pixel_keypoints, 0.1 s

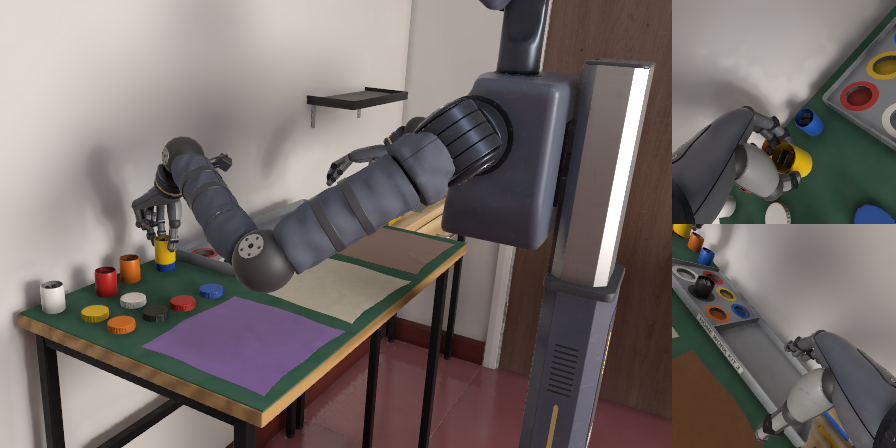R 41 -89 1637, -34 89 31, -94 -35 -4, 96, tips 15 -12 123, 21 106 124, 4 106 125, -13 107 122, -28 104 102. L -344 35 1291, -5 95 31, 70 26 -67, 32, tips 15 -22 124, 25 -68 126, 6 -69 125, -10 -42 57, -22 -41 51. Base. Camera 541, 5 -95 -31

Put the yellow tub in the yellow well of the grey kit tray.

R532382500t500500500 L336423517342512520333505512t502480495i498511497m500508497r500500500l501501501 B500500500
